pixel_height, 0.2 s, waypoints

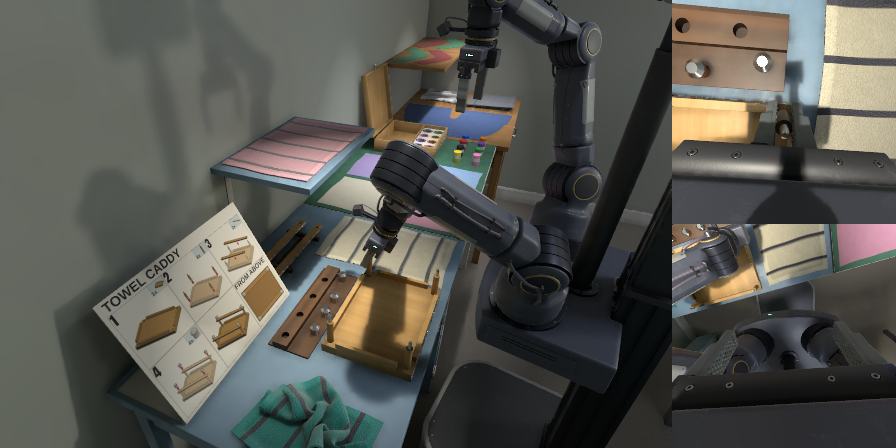R 309 277 959, 0 100 0, 56 0 83, 110. L 85 720 927, -33 93 15, 41 0 91, 15. Base. Camera 794, 0 54 84, 100 0 0

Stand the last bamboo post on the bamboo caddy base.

R469099517500500500500 L366260073500500501485
